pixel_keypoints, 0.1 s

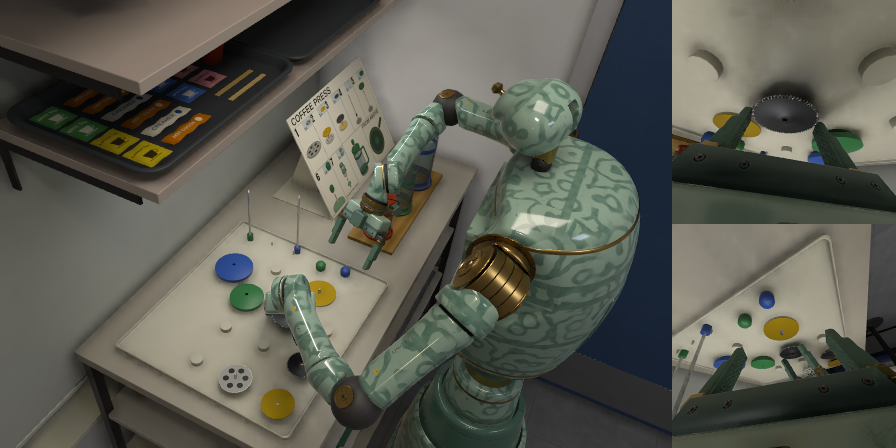R 35 69 1512, -42 86 31, 69 52 -50, 110. L -112 211 1460, -9 32 94, -100 -2 -9, 86. Base. Camera 1165, 6 -75 -66

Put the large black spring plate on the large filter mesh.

R534478500 L456605493434620494475620494 B500500500
